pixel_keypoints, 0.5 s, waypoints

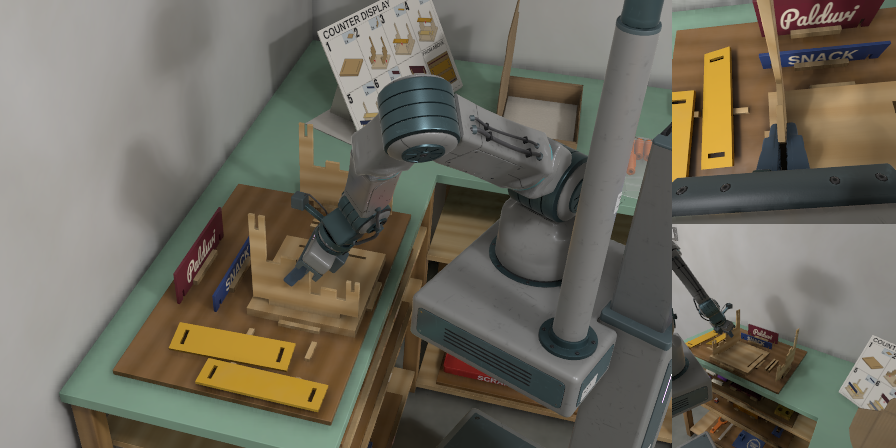R -78 94 1630, -56 55 62, 29 -58 77, 6. Base. Camera 1170, 1 -80 -61

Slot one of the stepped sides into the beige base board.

R493530504454588505458577502
